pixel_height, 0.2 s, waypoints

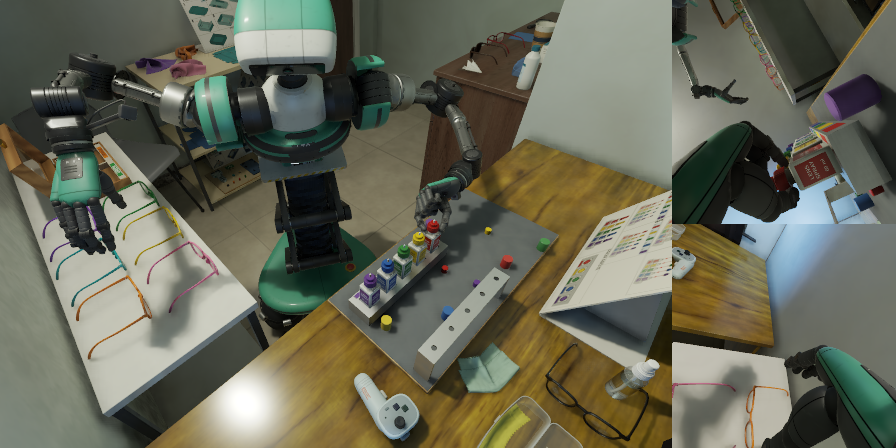R -443 429 457, 0 100 0, 22 0 -98, 96, tips 15 -12 123, 21 106 124, 4 106 125, -13 107 122, -28 104 102. L 202 595 576, -12 22 -97, 99 3 -12, 14, tips 14 -28 124, 15 -69 126, 6 -45 62, -10 -42 56, -22 -42 51. Base. Camera 706, -4 70 71, 100 5 0

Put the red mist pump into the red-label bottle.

R113223277 L432226112500500500509t501508500i500493500m500501504r500500503l500501503 B500500500
